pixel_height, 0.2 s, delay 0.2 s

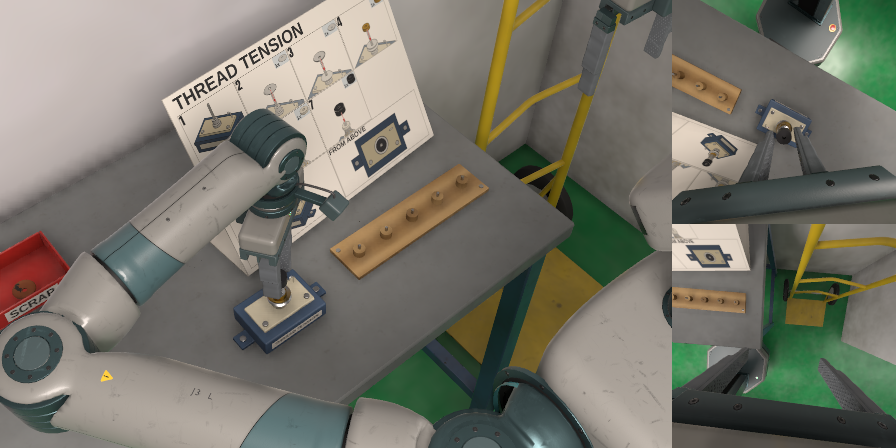R 421 857 963, 0 100 0, 81 0 59, 128. L -72 994 685, 0 100 0, -25 0 -97, 36. Base. Camera 1097, 1 79 62, 100 -1 0

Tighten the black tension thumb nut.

R620065240500500500500 L276275104500382500500 B500500500
